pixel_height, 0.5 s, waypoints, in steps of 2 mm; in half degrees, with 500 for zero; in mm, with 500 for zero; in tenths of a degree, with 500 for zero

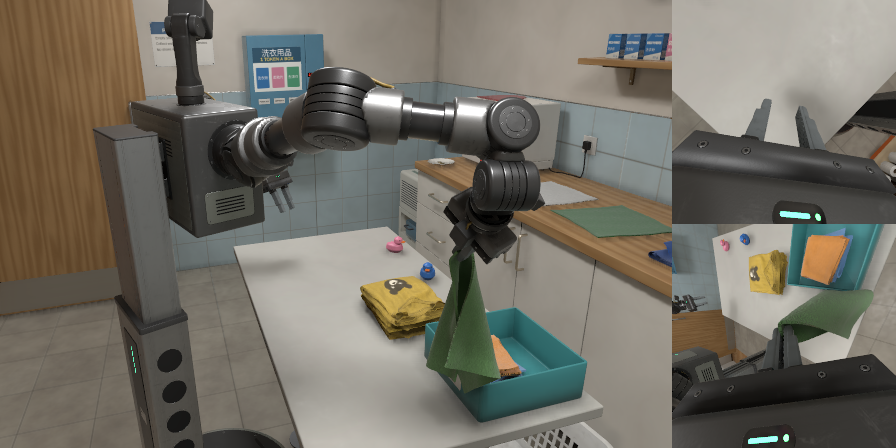R 211 359 844, -10 75 65, 53 59 -61, 3. L -180 553 1717, 39 87 -30, -62 1 -78, 35. Base. Camera 1533, -1 34 94, 100 2 0

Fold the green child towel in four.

R464211612503521482497 L286206490 B500500500
